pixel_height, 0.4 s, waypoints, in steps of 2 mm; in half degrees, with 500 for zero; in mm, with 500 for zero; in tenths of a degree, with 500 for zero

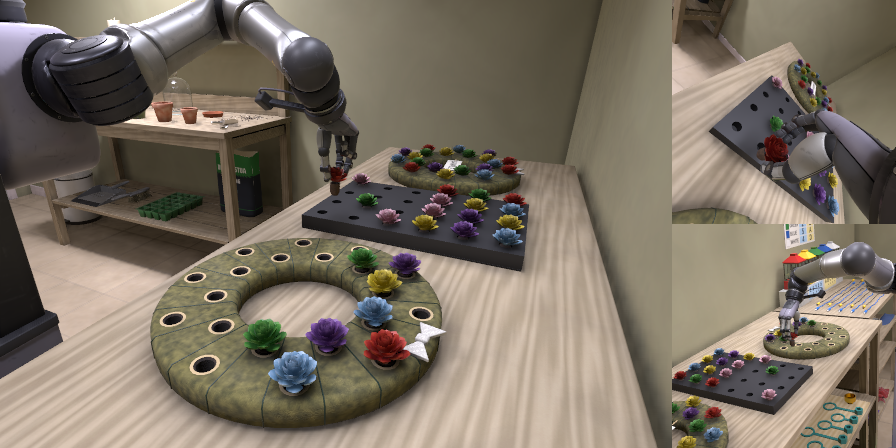R 0 189 686, 0 100 1, 51 -1 86, 38, tips 13 14 105, 20 64 105, 6 65 105, -8 35 49. Base. Camera 1177, 0 39 92, 100 -1 0

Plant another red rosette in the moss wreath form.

R356184495499547501485t500507499i500496500m500497499r500501499 B500500500
